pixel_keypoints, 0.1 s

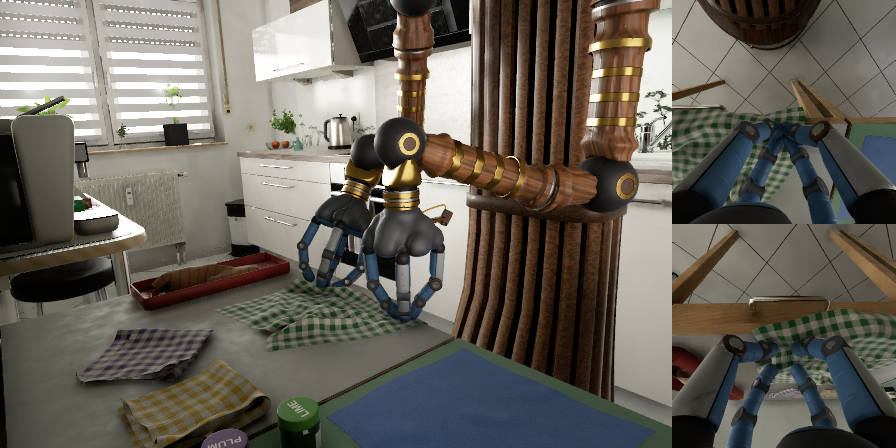R -25 114 943, -34 93 -10, -9 -14 -99, 32, tips 0 -24 177, 27 1 178, 0 28 178, -28 0 179. L 118 147 788, 6 97 21, 99 -3 -16, 5, tips 0 12 179, 13 0 179, 0 -13 179, -12 0 179. Base. Camera 1100, -5 -97 -22

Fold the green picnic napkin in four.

R510503506493584513489583501t500488505i501499501m500500500r500500500 L565526500572626501561626500t500499500i499500500m500501500r502500499 B500500500
